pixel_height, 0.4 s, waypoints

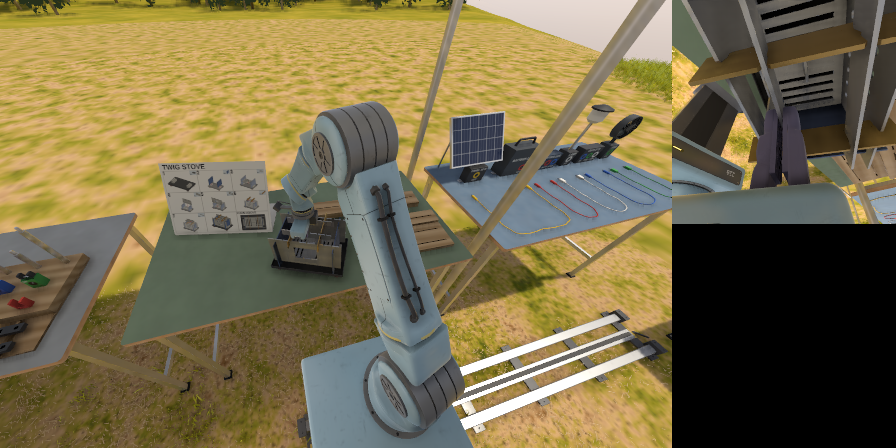R -101 563 501, -1 100 0, 16 0 99, 2. Base. Camera 742, 0 72 69, 100 0 0

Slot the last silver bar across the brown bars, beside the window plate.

R305231178500500500514 B500499500
